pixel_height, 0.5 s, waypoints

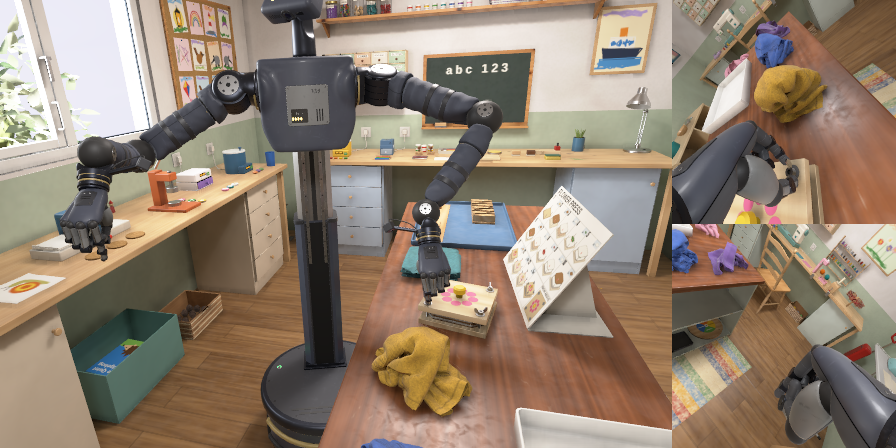R -502 334 805, -1 100 0, 6 0 -100, 0, tips 21 44 80, 17 48 125, 6 43 74, -10 40 66, -22 39 60. L 212 555 960, 6 100 -1, 7 0 100, 7, tips 16 -31 124, 15 -63 125, 6 -43 74, -10 -40 66, -21 -39 60. Base. Camera 629, -2 34 94, 100 5 0

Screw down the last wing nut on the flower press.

R102254294t500500500i500500500m500500500r500499501l500500500 L426296074491631487498t498499500i500501500m500500500r500500500l500500500 B500500500
